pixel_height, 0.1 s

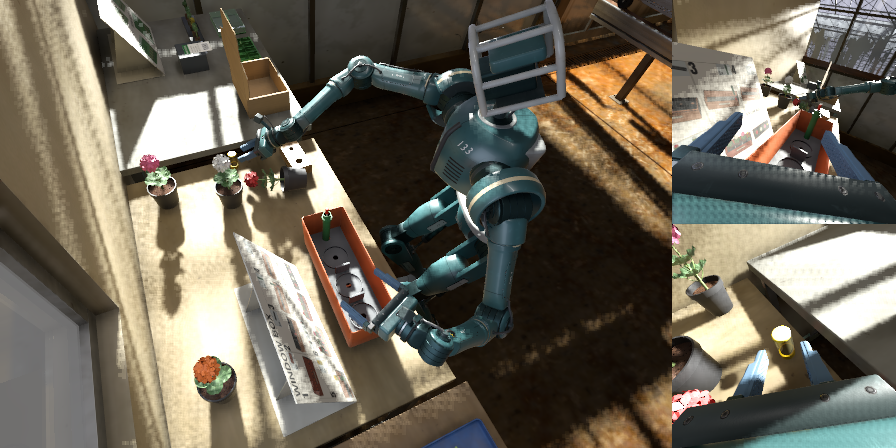R -281 978 1032, -84 54 0, 0 0 100, 46. L 104 840 436, -72 7 69, 69 -2 73, 110. Base. Camera 1045, 4 80 60, 100 -5 0

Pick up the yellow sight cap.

R238155054500501500500 L361288205 B500500500
